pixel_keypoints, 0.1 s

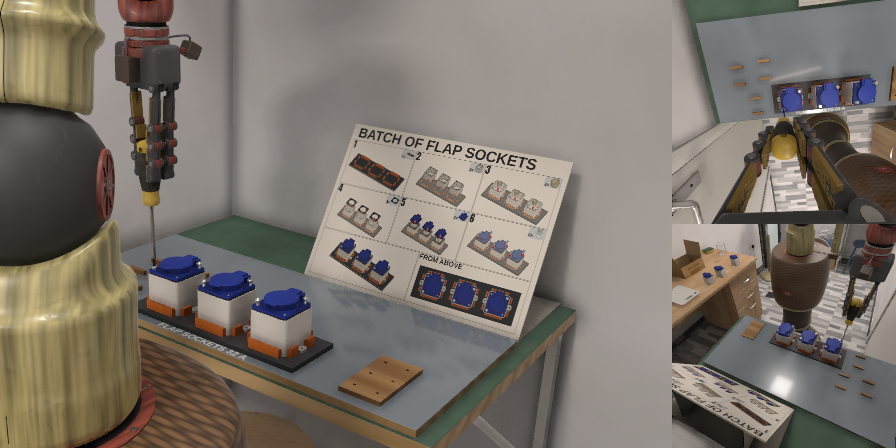R -279 -90 1207, -4 95 31, 78 23 -58, 31. Camera 559, 5 -95 -31

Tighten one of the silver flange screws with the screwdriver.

R313295502309409502321418500
